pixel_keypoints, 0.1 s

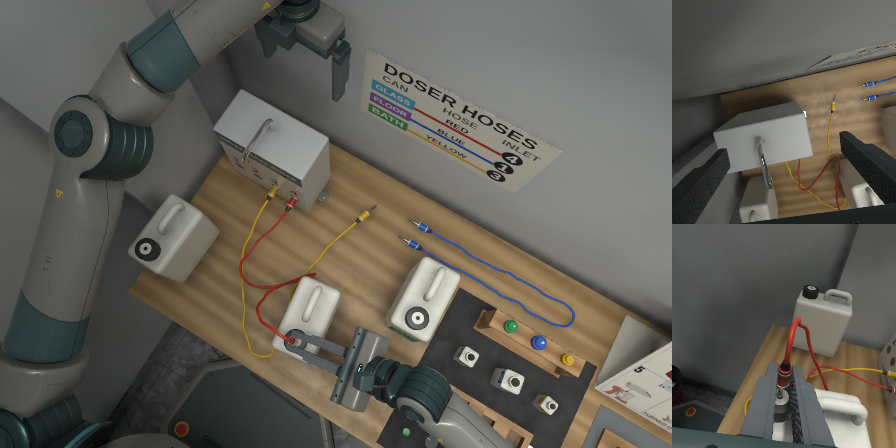R -72 219 920, -81 -19 56, 36 -91 22, 15. L -53 -254 821, 0 24 97, 82 56 -13, 128. Camera 2000, 0 -24 -97

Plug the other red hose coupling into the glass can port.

R513707520459682520463666517 L462202500504305500431236500
